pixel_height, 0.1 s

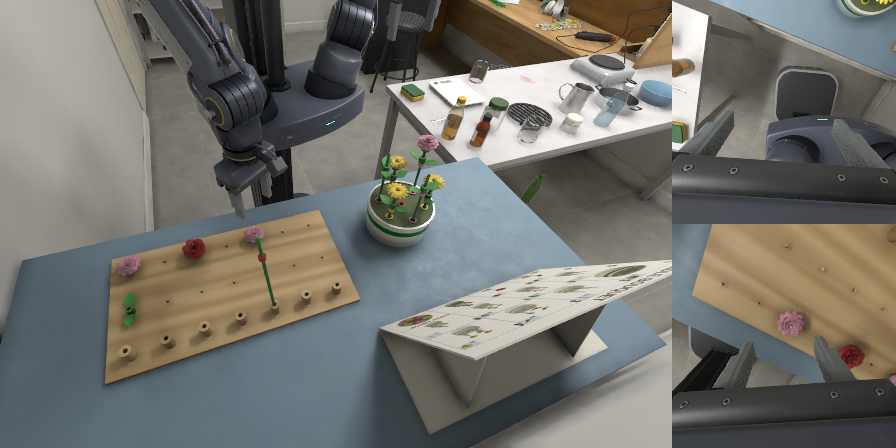R -142 497 472, 0 100 1, -57 1 -82, 65. L 192 281 839, 0 100 0, -81 0 -59, 110. Camera 632, 4 76 64, 100 -6 0

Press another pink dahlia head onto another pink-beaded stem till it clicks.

R249214094499499500500 L410028351500500500500
